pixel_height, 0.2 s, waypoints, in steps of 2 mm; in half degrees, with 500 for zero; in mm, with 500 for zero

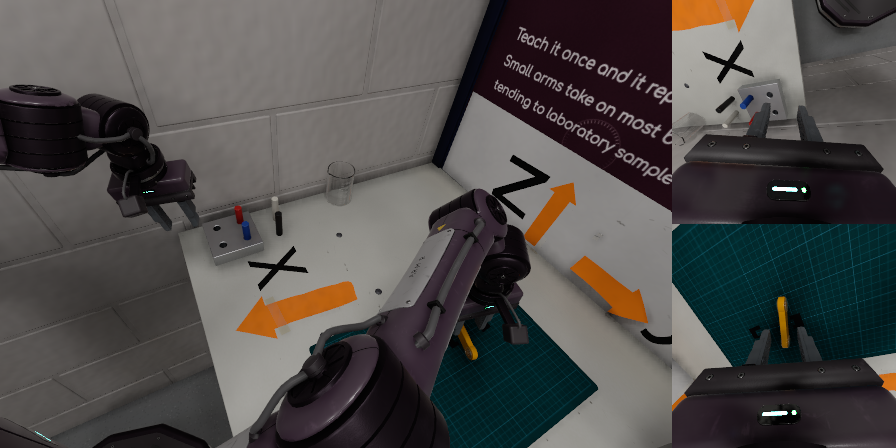R 291 537 281, 17 99 0, -97 17 -20, 38. L -243 444 411, 12 98 14, -97 15 -18, 38. Camera 1378, 6 72 69, 100 -9 0

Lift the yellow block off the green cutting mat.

R462333402500501500500 L180220467499501501500
